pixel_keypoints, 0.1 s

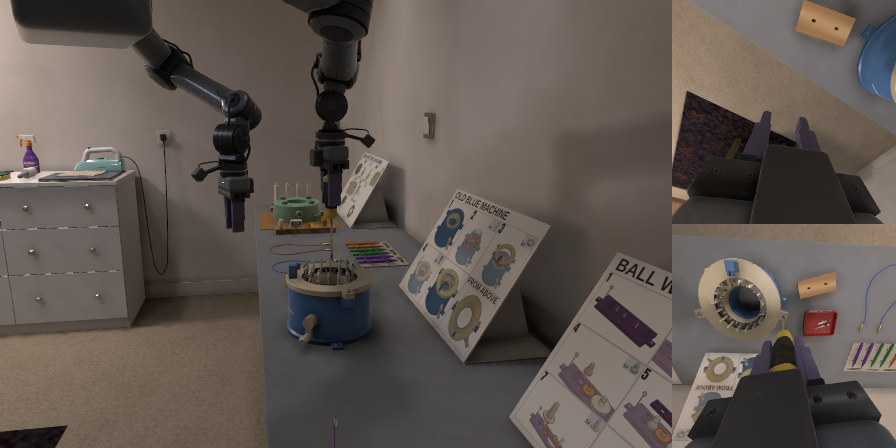R -11 -57 1140, 0 97 23, -38 -21 90, 30. L -247 3 1217, -1 97 23, 50 20 -84, 36. Base. Camera 473, 1 -97 -23

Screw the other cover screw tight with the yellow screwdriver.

R495384501494464512495462490 L397428500 B500500500
